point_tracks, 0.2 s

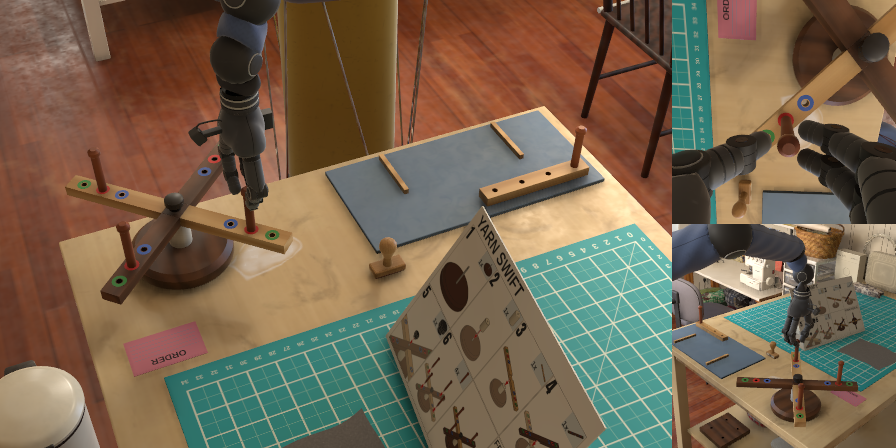R -148 -56 1605, 0 72 69, -38 -64 67, 25, tips 0 -24 176, 15 23 178, -15 25 178. Base. Camera 2163, -2 -73 -69
0: (241.7, 132.8, 1.522)
1: (250.9, 197.8, 1.589)
2: (242.2, 181.2, 1.620)
3: (0.000, -0.024, 0.176)
4: (0.015, 0.023, 0.178)
5: (-0.015, 0.025, 0.178)
base: (0.000, 0.000, 0.000)

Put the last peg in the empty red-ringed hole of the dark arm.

0: (241.6, 130.7, 1.519)
1: (251.3, 196.8, 1.585)
2: (241.8, 178.5, 1.618)
3: (0.000, -0.026, 0.176)
4: (0.015, 0.025, 0.178)
5: (-0.015, 0.026, 0.178)
